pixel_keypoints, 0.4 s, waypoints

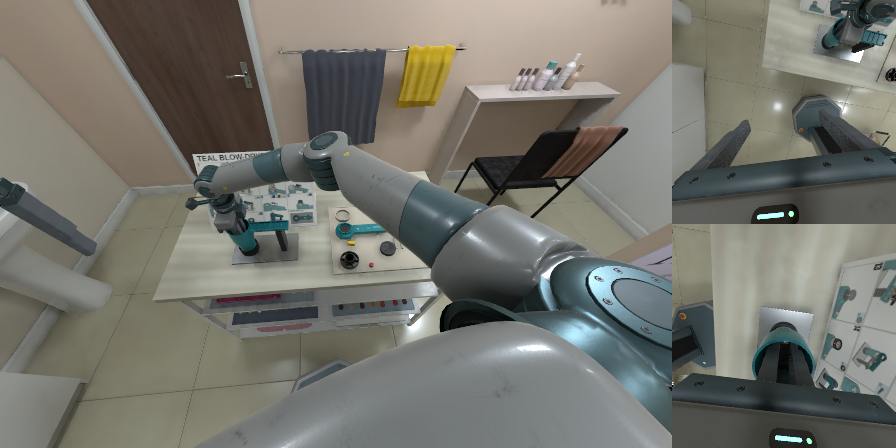R -326 49 795, 0 62 79, -8 -78 62, 16. L -464 57 342, 0 62 79, 91 -32 25, 128. Base. Head -24 52. Camera 1581, 0 -62 -79

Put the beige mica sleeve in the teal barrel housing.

R396487501407524505409515497 L110476500254530501139582500 B500499500
